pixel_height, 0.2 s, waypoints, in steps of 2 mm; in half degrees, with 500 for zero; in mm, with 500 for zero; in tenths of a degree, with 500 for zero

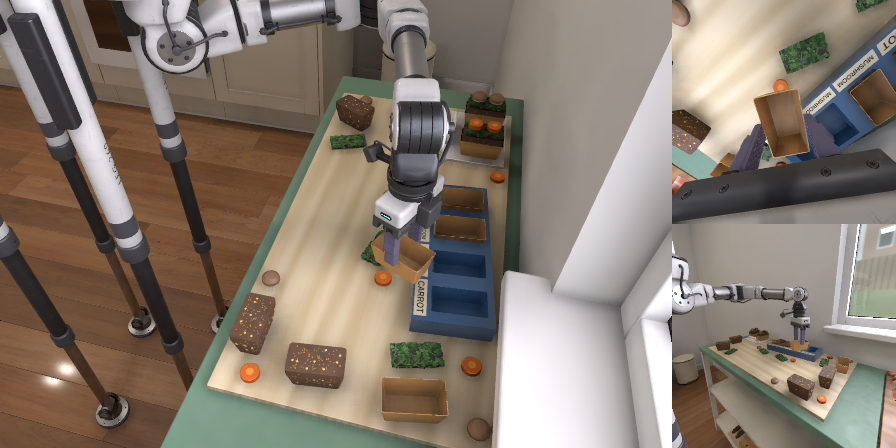R 105 619 563, 0 100 0, 65 0 76, 52. Base. Camera 1545, 0 71 70, 100 0 0

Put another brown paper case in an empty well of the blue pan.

R429241462500475500498 B500500500
